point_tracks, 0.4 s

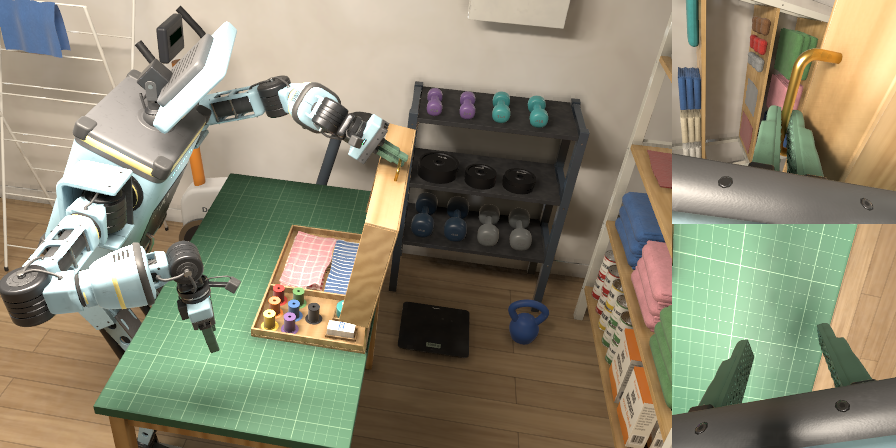R -276 251 1536, 17 82 54, 25 49 -83, 60. L 163 -161 1717, 85 49 18, -50 66 57, 8. Base. Camera 1280, 4 -82 -57
0: (195.7, 294.3, 1.471)
1: (209.1, 324.6, 1.570)
2: (212.8, 347.3, 1.503)
10: (359.6, 133.3, 1.696)
11: (397.4, 162.1, 1.724)
12: (403.5, 154.2, 1.709)
base: (0.000, 0.000, 0.000)

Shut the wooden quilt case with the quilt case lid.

0: (195.7, 294.2, 1.471)
1: (209.1, 324.6, 1.570)
2: (212.8, 347.3, 1.503)
10: (335.5, 130.3, 1.702)
11: (372.5, 160.1, 1.733)
12: (378.1, 153.2, 1.719)
